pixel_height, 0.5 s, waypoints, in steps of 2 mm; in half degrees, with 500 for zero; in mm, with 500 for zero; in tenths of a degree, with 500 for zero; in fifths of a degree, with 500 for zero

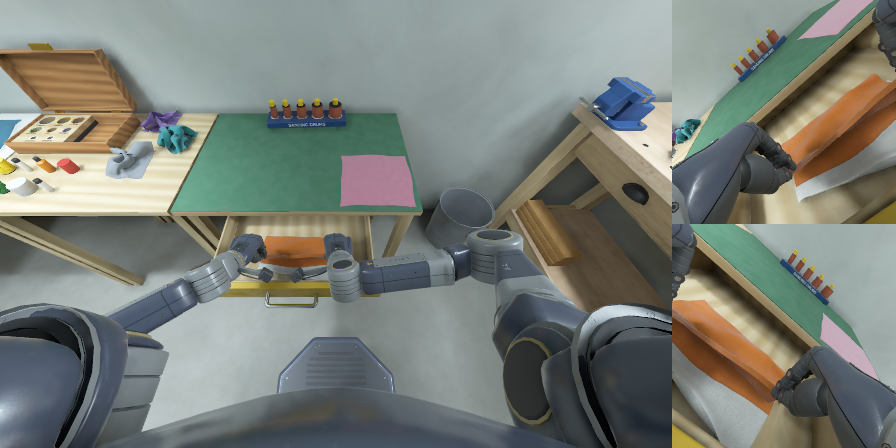R -12 622 302, -2 99 17, -11 -17 98, 0, tips 14 47 123, 23 45 124, 5 53 127, -10 43 56, -22 41 51. L -227 622 301, 2 99 17, -9 17 -98, 0, tips 12 -43 124, 23 -49 125, 5 -52 125, -10 -43 56, -22 -41 51. Base. Head 0 56. Camera 1400, 0 83 56, 100 0 0

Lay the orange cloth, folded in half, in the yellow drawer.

R331259378501500500500t504524488i496488494m499484491r500500500l500500500 L261260378500500501501t505477489i497512494m501511494r500500500l501501501 B500500500 E500500
